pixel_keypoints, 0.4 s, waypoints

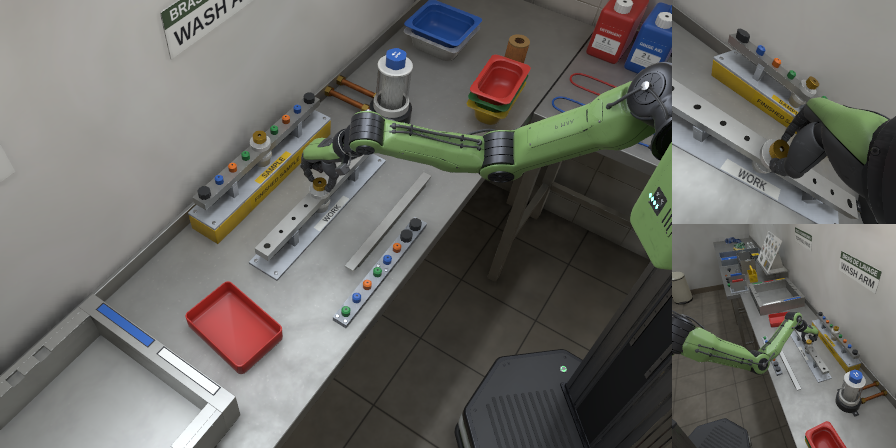R -37 -96 1461, -1 62 79, -83 -44 34, 20, tips 18 22 124, 15 70 125, 6 45 69, -10 42 61. Base. Camera 1183, 1 -62 -79

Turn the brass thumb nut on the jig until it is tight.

R482378500488440501478431499t478508500i519493500m500500499r500500500 B500500500
